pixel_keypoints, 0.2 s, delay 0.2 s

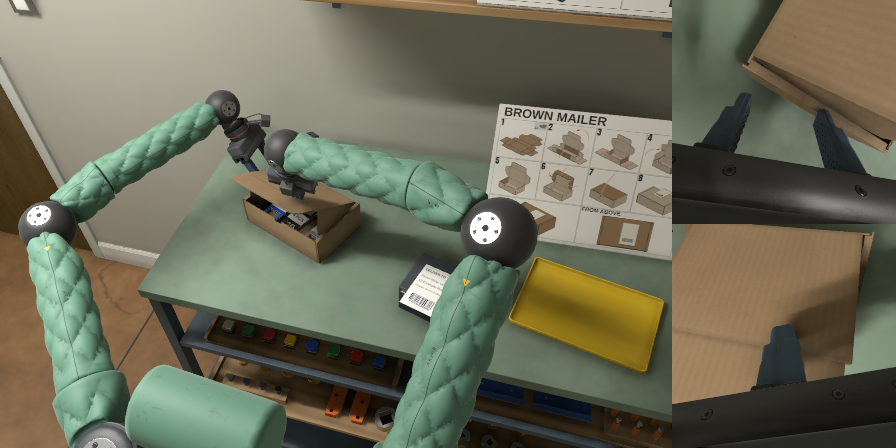R -87 -73 1456, 9 38 92, 94 26 -20, 0. L -188 -145 1650, 47 71 52, -35 69 -63, 62. Base. Camera 2100, -7 -68 -73

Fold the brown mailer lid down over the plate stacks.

R455475537456507532467511531 L413367495424434505436407501 B500500500
